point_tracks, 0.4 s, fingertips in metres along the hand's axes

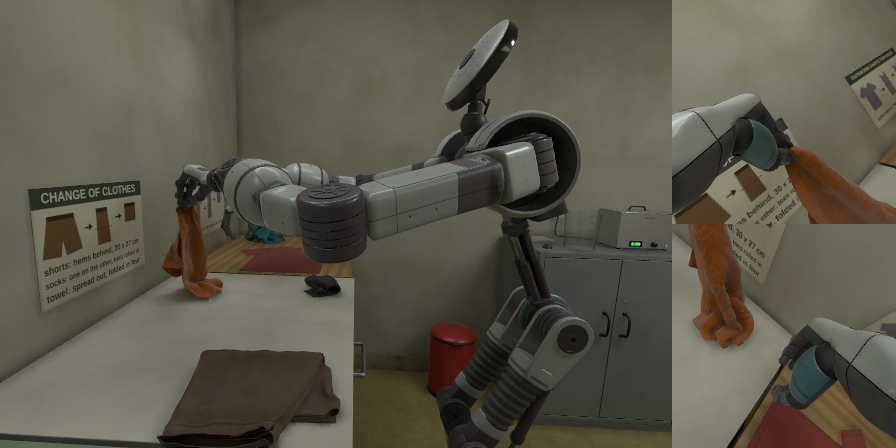R -373 40 1462, 6 98 16, -99 9 -14, 40, tips 21 28 153, 30 88 155, 6 88 154. L -457 -73 1135, -62 64 46, 61 76 -24, 0, tips 23 -47 154, 31 -64 155, 9 -59 154. Base. Camera 1291, 2 -99 -16
0: (236.3, 202.6, 1.442)
1: (247.4, 232.4, 1.466)
2: (231.7, 233.9, 1.457)
3 thumb: (0.021, 0.028, 0.153)
4 index: (0.030, 0.088, 0.155)
5 middle: (0.006, 0.088, 0.154)
10: (202.1, 171.3, 1.079)
11: (185.8, 201.5, 1.132)
12: (182.5, 196.6, 1.137)
13 thumb: (0.023, -0.047, 0.154)
14 index: (0.031, -0.064, 0.155)
15 middle: (0.009, -0.059, 0.154)
base: (0.000, 0.000, 0.000)

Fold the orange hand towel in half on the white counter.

0: (236.3, 202.5, 1.442)
1: (247.4, 232.3, 1.466)
2: (231.7, 233.7, 1.457)
3 thumb: (0.022, 0.027, 0.153)
4 index: (0.030, 0.089, 0.155)
10: (212.0, 147.8, 1.050)
11: (193.4, 177.1, 1.108)
12: (190.3, 171.8, 1.112)
13 thumb: (0.026, -0.085, 0.136)
14 index: (0.028, -0.036, 0.143)
15 middle: (0.007, -0.049, 0.148)
